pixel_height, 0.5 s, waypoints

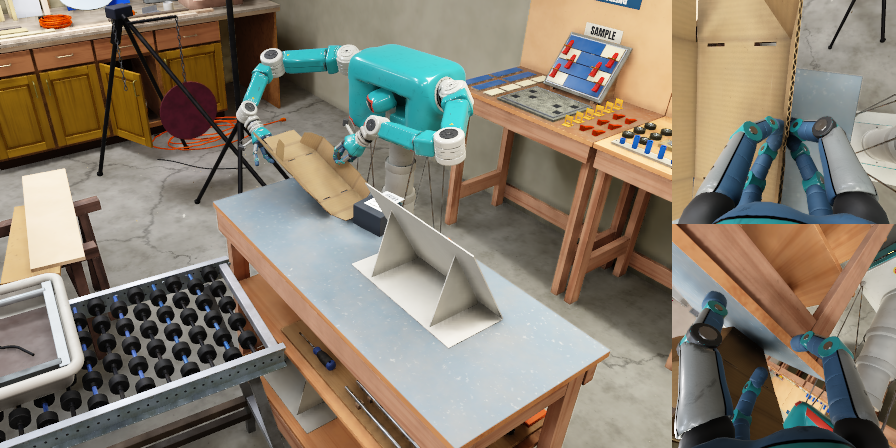R -237 1027 2076, 50 62 -60, 77 0 64, 126, tips 0 -74 122, 18 0 123, 0 98 107, -35 0 123. L 9 971 1953, -63 72 30, 11 -30 95, 4, tips 0 9 122, 6 0 123, 0 -8 122, -7 0 122. Base. Camera 1067, 0 54 84, 100 0 0

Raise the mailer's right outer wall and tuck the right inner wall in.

R277159042503501502500i500500500m500500500r499500500 L333167053468500473496t500486491i474500480m501523483r524500482
